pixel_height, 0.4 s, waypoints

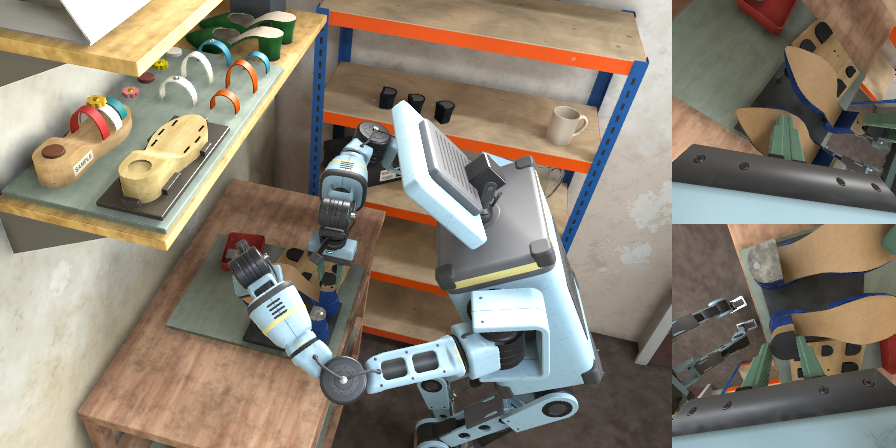R 56 1122 1081, 0 100 -1, -97 0 26, 35. L -98 1133 1029, 13 88 46, 96 -22 15, 0. Base. Camera 1283, 4 66 75, 100 -6 0

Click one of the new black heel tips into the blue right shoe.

R328282140499501500488 L266298129498500498501 B500500500
